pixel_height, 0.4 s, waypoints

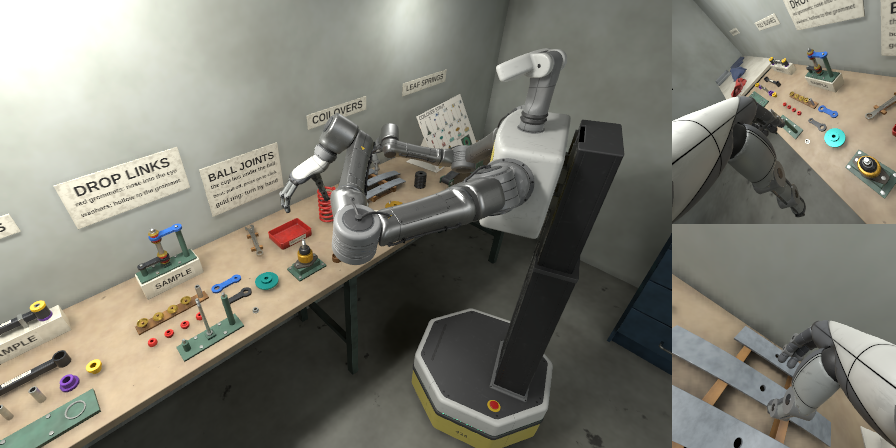R 122 885 1614, 1 100 -1, -61 1 79, 56, tips 12 14 134, 25 86 135, 6 86 135, -11 43 71. L -117 619 955, 0 100 0, 94 0 33, 104, tips 9 10 133, 25 -112 135, 6 -113 135, -11 -113 131. Base. Camera 987, -3 60 80, 100 5 0

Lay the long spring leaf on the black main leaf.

R368175065501501501501t500501500i500501500m500501500r500500500 L305199369 B500500500
